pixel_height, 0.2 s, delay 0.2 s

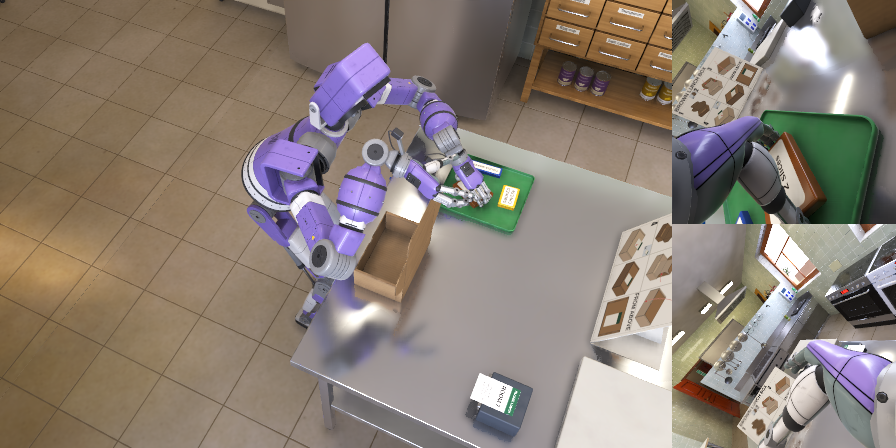R 274 1272 1009, 96 16 24, 22 14 -96, 96, tips 15 -12 123, 21 106 124, 4 106 125, -13 107 122. L 397 1734 1314, 25 95 17, -54 0 84, 96, tips 15 14 122, 21 -108 122, 4 -106 125, -13 -105 121. Base. Camera 1753, -2 82 57, 100 3 0

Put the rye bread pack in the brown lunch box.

R461176481 L471185050500500500495t500487503i500507502m500506501r501506501 B500500500
